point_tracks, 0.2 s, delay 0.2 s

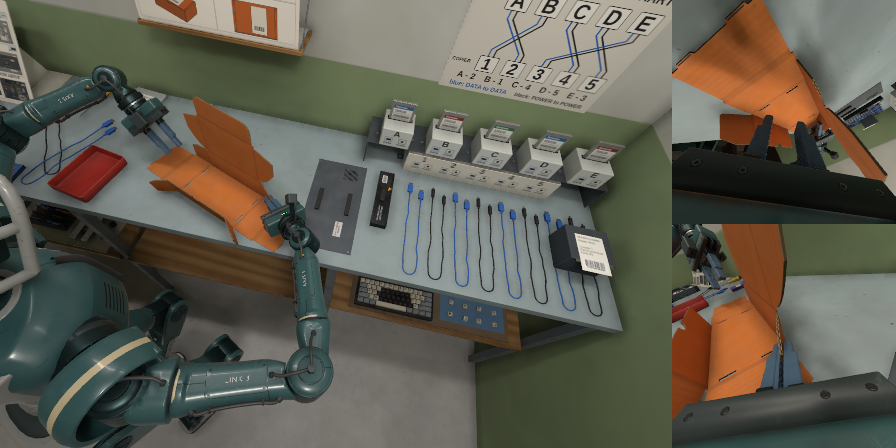R -194 -68 893, -56 -55 62, 83 -44 36, 2. L -475 -226 894, 52 72 47, 85 -47 -23, 30. Base. Camera 779, 8 -51 -86
0: (287.2, 222.1, 0.818)
1: (264.6, 201.1, 0.889)
2: (271.5, 197.9, 0.897)
10: (137.3, 108.4, 0.838)
11: (177.5, 140.6, 0.889)
12: (164.8, 149.8, 0.900)
base: (0.000, 0.000, 0.000)

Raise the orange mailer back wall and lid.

0: (287.1, 221.8, 0.819)
1: (265.1, 201.2, 0.891)
2: (271.3, 198.3, 0.898)
10: (140.5, 107.9, 0.876)
11: (180.6, 135.4, 0.912)
12: (167.5, 146.8, 0.908)
